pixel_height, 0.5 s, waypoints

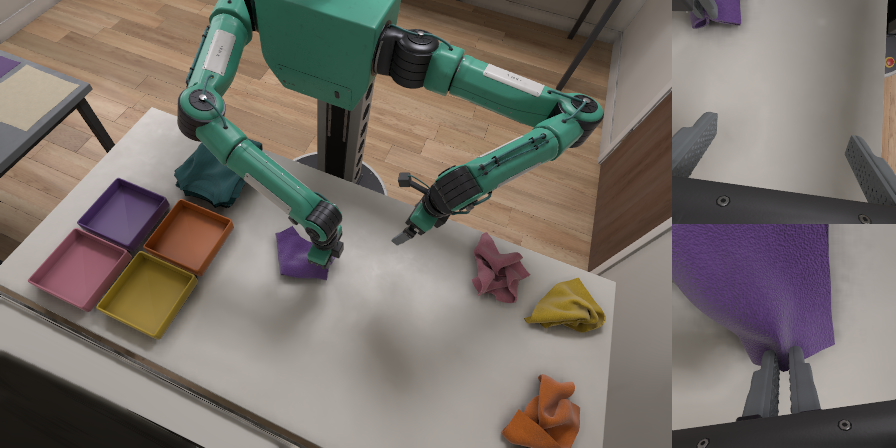R 16 1001 461, 7 100 -3, 41 0 91, 10. L 214 842 495, -26 95 16, 55 1 83, 110. Base. Camera 1049, 3 86 50, 100 -4 0

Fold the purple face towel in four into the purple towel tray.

R331266026503500508498 L408222207 B500500500
